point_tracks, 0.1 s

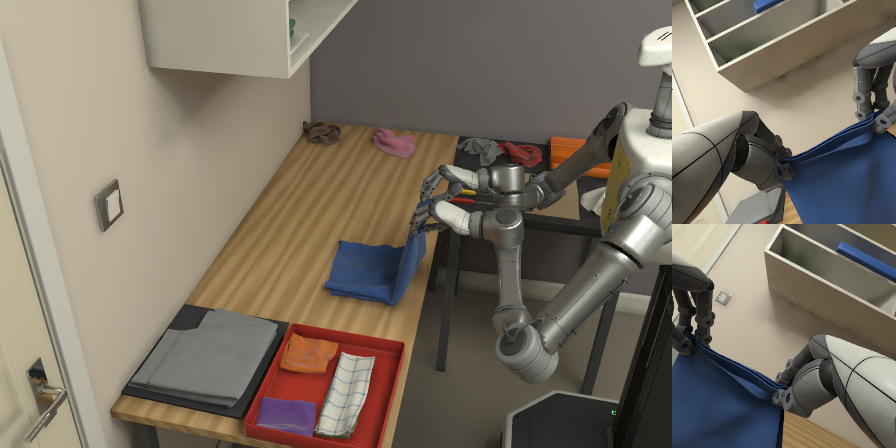R 250 -71 1886, -72 60 35, -69 -69 -22, 0, tips 17 39 135, 26 54 136, 7 56 137, -11 52 132. L 215 7 1762, -62 41 67, 69 69 23, 0, tips 17 -41 135, 26 -56 136, 9 -58 137, -11 -51 132. Base. Camera 1195, 0 -85 -53
0: (459.4, 170.2, 1.844)
1: (427.9, 199.9, 1.888)
2: (423.1, 194.8, 1.884)
3: (0.017, 0.039, 0.135)
4: (0.026, 0.054, 0.136)
5: (0.007, 0.056, 0.137)
6: (-0.011, 0.052, 0.132)
10: (452.4, 206.0, 1.682)
11: (420.7, 228.2, 1.764)
12: (415.5, 222.9, 1.760)
13: (0.017, -0.041, 0.135)
14: (0.026, -0.056, 0.136)
15: (0.009, -0.058, 0.137)
16: (-0.011, -0.051, 0.132)
base: (0.000, 0.000, 0.000)

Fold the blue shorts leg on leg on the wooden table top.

0: (466.1, 178.8, 1.851)
1: (436.4, 209.7, 1.898)
2: (431.4, 205.0, 1.894)
3: (0.023, 0.084, 0.110)
4: (0.018, 0.027, 0.121)
5: (0.005, 0.039, 0.128)
10: (459.6, 214.7, 1.690)
11: (429.9, 238.3, 1.773)
12: (424.5, 233.3, 1.770)
13: (0.024, -0.086, 0.109)
14: (0.018, -0.029, 0.122)
15: (0.005, -0.040, 0.127)
16: (-0.011, -0.052, 0.132)
